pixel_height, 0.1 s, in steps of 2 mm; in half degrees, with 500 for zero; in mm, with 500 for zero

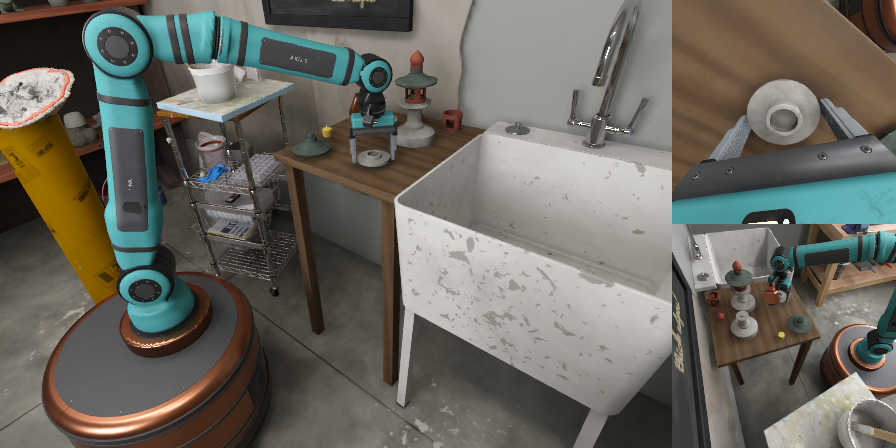R 71 468 997, 0 100 0, -100 0 -3, 97. Camera 1326, -4 57 82, 100 7 0

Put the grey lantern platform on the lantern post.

R373156428500500500486
